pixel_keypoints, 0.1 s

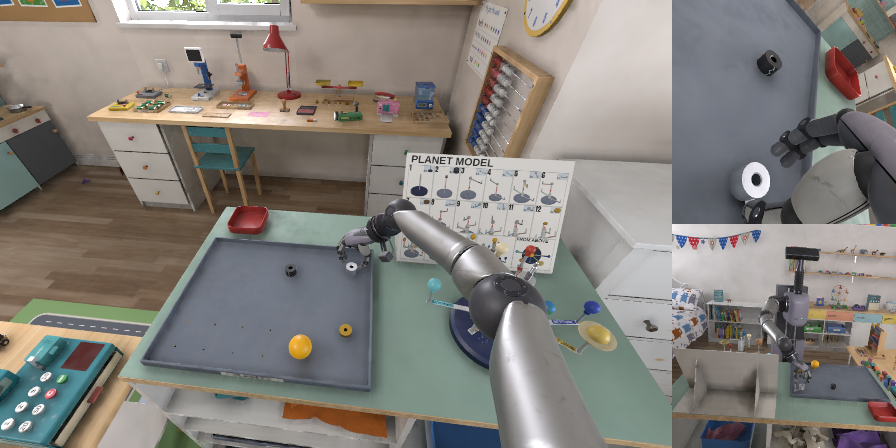R 47 96 780, 0 76 65, -91 -27 31, 40, tips 13 13 104, 20 65 105, 5 66 106, -9 34 55. Base. Head -8 41. Camera 1438, 0 -76 -66

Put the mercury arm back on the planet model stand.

R516510525527566521503555524t500500500m500500500r500500500 B500500500
